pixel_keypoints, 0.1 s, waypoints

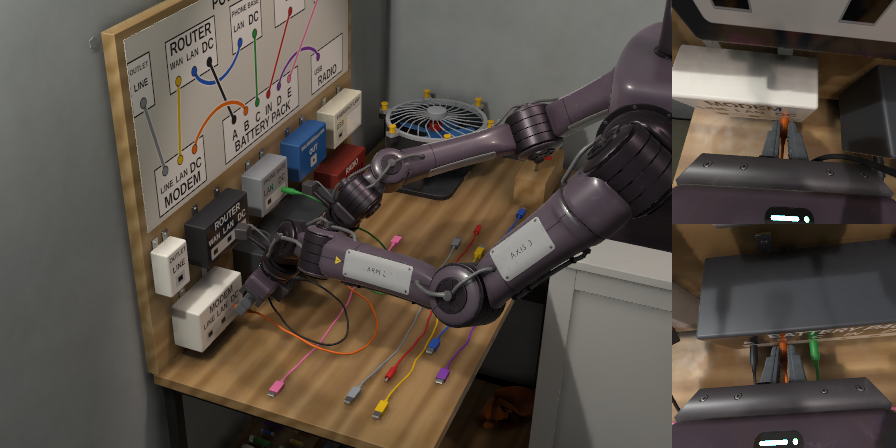R -59 77 1893, -50 60 62, 42 -46 78, 10. L -169 151 1767, -51 60 62, 41 -46 79, 10. Base. Camera 1085, -1 -86 -50

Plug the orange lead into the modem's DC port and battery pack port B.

R500503500465563498474548502 L440566500414612503403628498 B501500500
